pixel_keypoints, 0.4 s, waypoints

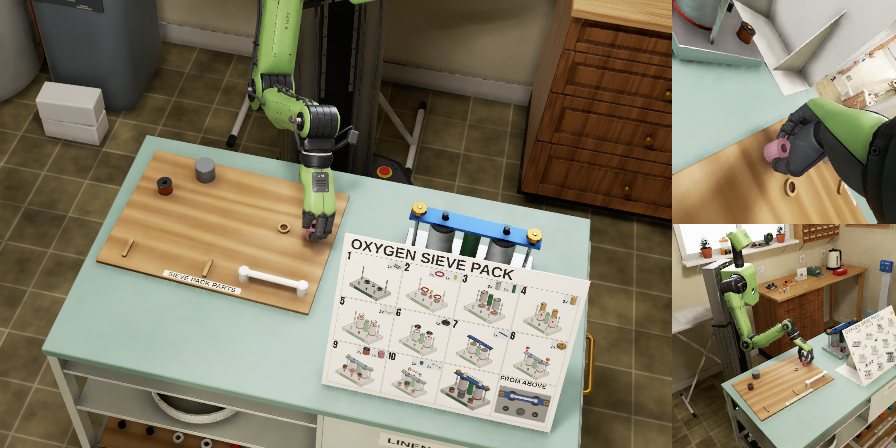R -44 6 1875, -25 65 72, 23 76 -61, 27, tips 15 25 124, 23 67 125, 6 66 125, -10 40 62. Base. Camera 1500, 4 -63 -78

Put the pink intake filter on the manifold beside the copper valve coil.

R491443498476493496479510501t501511498i499494498m500496499r500501496
